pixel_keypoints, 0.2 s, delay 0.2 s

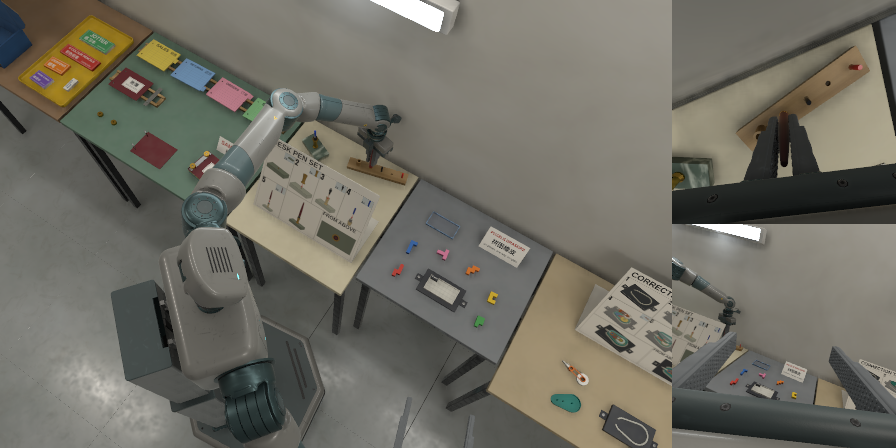R 231 419 1181, 29 -83 47, 96 22 -20, 128. L 132 -234 1949, -3 42 91, 69 67 -29, 14. Base. Camera 1738, 2 -42 -91

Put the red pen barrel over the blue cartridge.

R591858500569765500635793500 L533363472533394475529389473 B500500500
